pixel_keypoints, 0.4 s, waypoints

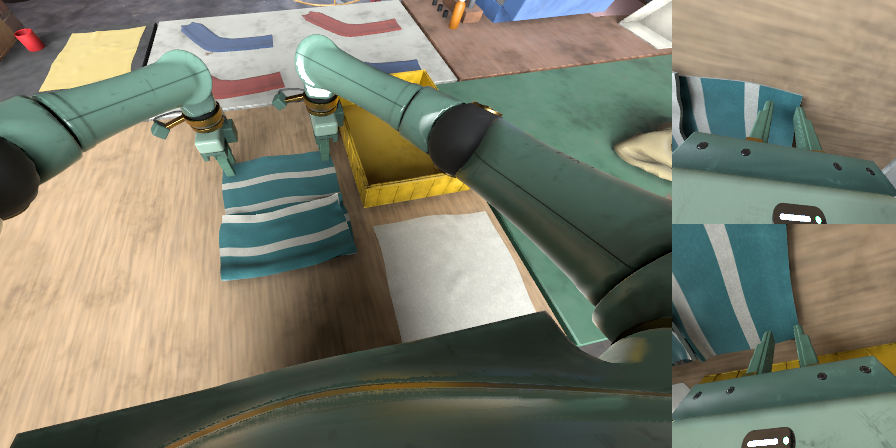R -31 -183 633, -1 49 87, -20 -85 48, 28. L -254 -141 612, 0 49 87, -19 -85 48, 29. Base. Camera 1288, 0 -49 -87

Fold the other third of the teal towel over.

R485331518488404514485383514 L373353514394404512394425512 B500500500
